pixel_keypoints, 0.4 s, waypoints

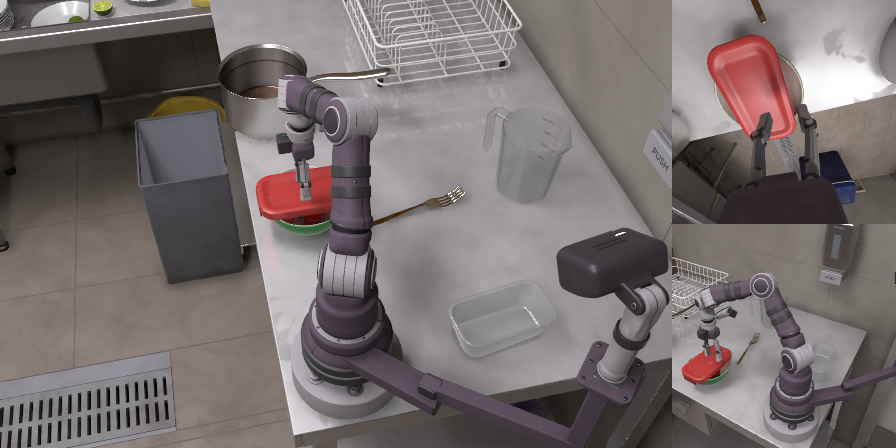R -54 -67 1244, 0 67 74, 21 73 -65, 33. Camera 1022, -1 -67 -75

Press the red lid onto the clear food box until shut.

R470385525470447523475480524
